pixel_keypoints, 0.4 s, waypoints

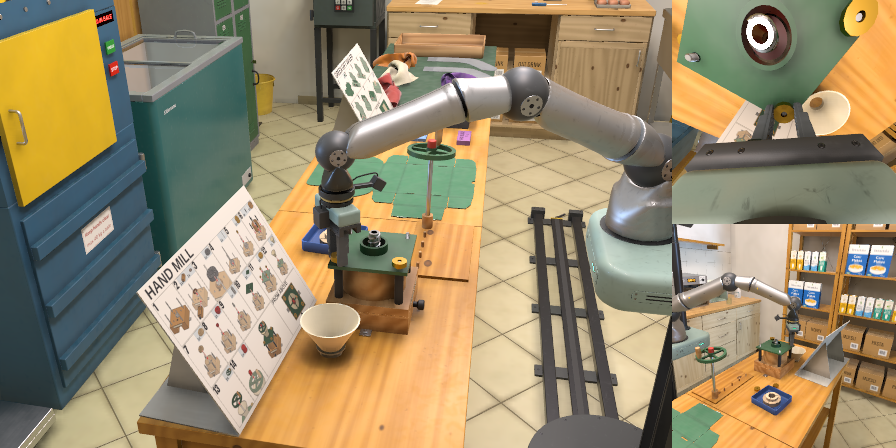R 4 64 1389, 2 89 46, 44 40 -80, 27. Base. Camera 851, -2 -89 -46

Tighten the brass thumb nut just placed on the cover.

R500465500495536503507556497 B500500500
